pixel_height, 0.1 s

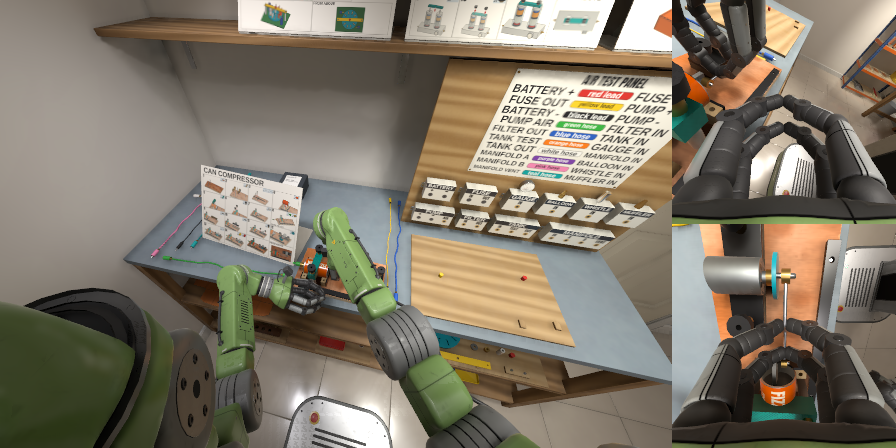R 28 697 402, 16 99 -1, -21 3 -98, 0, tips 18 -6 146, 18 9 146, -18 5 145, -18 -4 145. L -52 690 308, 92 38 -7, 5 -30 -95, 0, tips 18 5 146, 18 -8 146, -18 -7 146, -18 6 146. Base. Camera 768, 0 74 67, 100 0 0

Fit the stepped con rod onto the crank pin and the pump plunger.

R343273071501499500500t500509495i500486494m500489495r500511495 L318299078t500498499i500503499m500504498r500496498 B500500500
